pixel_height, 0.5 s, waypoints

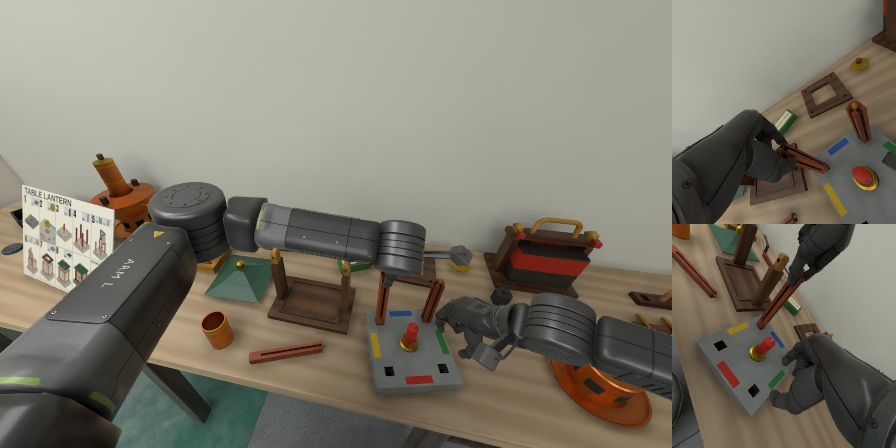R 239 514 276, 0 100 0, -42 0 91, 27, tips 14 18 124, 15 77 125, 6 44 74, -10 40 66, -21 39 60. L 110 442 383, -1 100 4, -7 4 -100, 6, tips 17 -32 124, 15 -61 126, 7 -45 63, -10 -43 56, -22 -42 51. Base. Camera 656, 0 61 79, 100 0 0

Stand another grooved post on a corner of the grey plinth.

R451339142500500500501t500500500i500500500m500500500r500500500l500500500 L385276210500498500494t501486495i503516495m500500500r500500500l500500500 B500500500
